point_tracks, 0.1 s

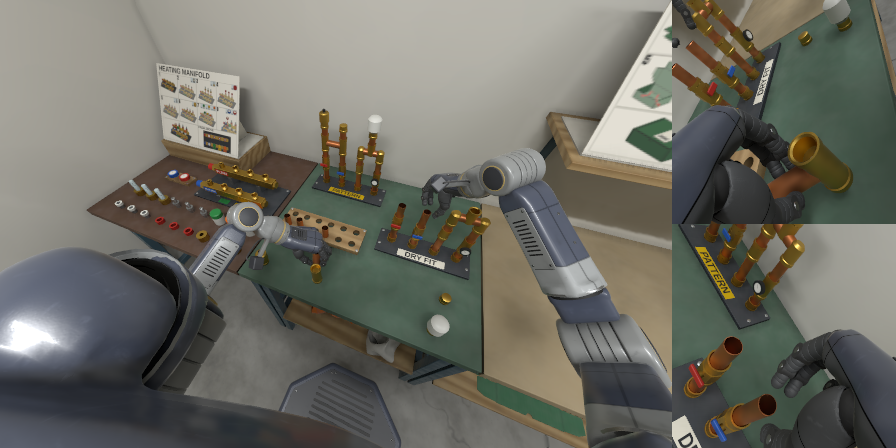R 260 -44 607, 0 62 78, -16 -77 61, 32, tips 15 24 124, 24 70 125, 7 70 125, -10 40 66, -22 39 59. L -58 107 642, 17 62 77, -98 15 10, 18, tips 15 -31 124, 24 -63 125, 6 -63 125, -10 -41 57, -22 -41 52. Base. Head 22 51. Camera 1445, 0 -63 -78
0: (448.7, 171.1, 0.513)
1: (435.1, 213.8, 0.591)
2: (427.2, 199.8, 0.623)
3: (0.015, 0.024, 0.124)
4: (0.024, 0.070, 0.125)
5: (0.007, 0.070, 0.125)
6: (-0.010, 0.040, 0.066)
7: (-0.022, 0.039, 0.059)
10: (303.2, 236.5, 0.550)
11: (308.5, 261.4, 0.644)
12: (321.3, 259.7, 0.640)
13: (0.015, -0.031, 0.124)
14: (0.024, -0.063, 0.125)
15: (0.006, -0.063, 0.125)
16: (-0.010, -0.041, 0.057)
17: (-0.022, -0.041, 0.052)
base: (0.000, 0.000, 0.000)
head: (0.381, 0.884)

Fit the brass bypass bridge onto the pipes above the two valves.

0: (458.6, 176.6, 0.492)
1: (444.0, 220.2, 0.570)
2: (433.7, 205.6, 0.602)
3: (0.015, 0.023, 0.124)
4: (0.024, 0.071, 0.125)
5: (0.006, 0.071, 0.125)
7: (-0.021, 0.039, 0.060)
10: (317.6, 221.4, 0.522)
11: (323.6, 248.6, 0.617)
12: (331.6, 246.5, 0.616)
13: (0.017, -0.048, 0.119)
14: (0.023, -0.055, 0.122)
15: (0.006, -0.056, 0.121)
16: (-0.010, -0.042, 0.057)
17: (-0.021, -0.042, 0.051)
